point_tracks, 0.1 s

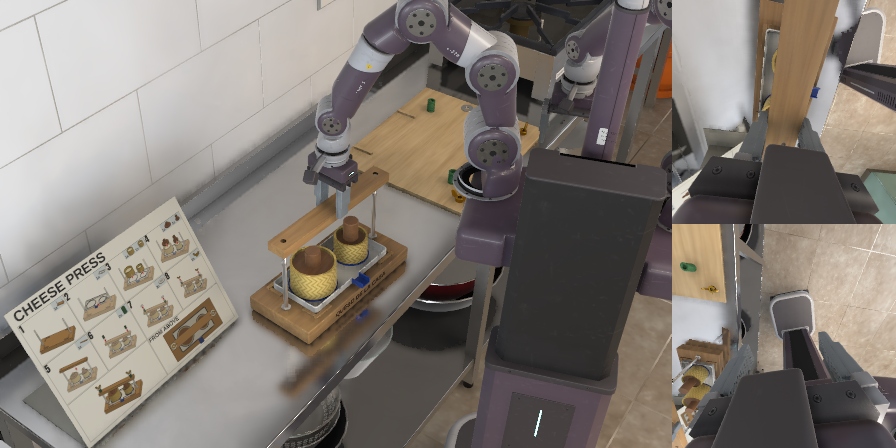R 498 -184 1876, 0 77 64, 96 18 -22, 94. L -8 -38 1814, -1 76 65, 77 42 -48, 44. Base. Camera 1361, 0 -77 -64
0: (575.8, 89.8, 1.800)
1: (539.2, 133.7, 1.889)
2: (592.9, 142.2, 1.864)
10: (331.6, 158.1, 1.736)
11: (342.9, 211.0, 1.799)
12: (319.4, 198.4, 1.830)
base: (0.000, 0.000, 0.000)

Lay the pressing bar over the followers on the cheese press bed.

0: (575.6, 89.8, 1.800)
1: (539.0, 133.8, 1.889)
2: (592.7, 142.3, 1.864)
10: (333.1, 166.9, 1.749)
11: (341.8, 218.0, 1.815)
12: (322.3, 207.3, 1.840)
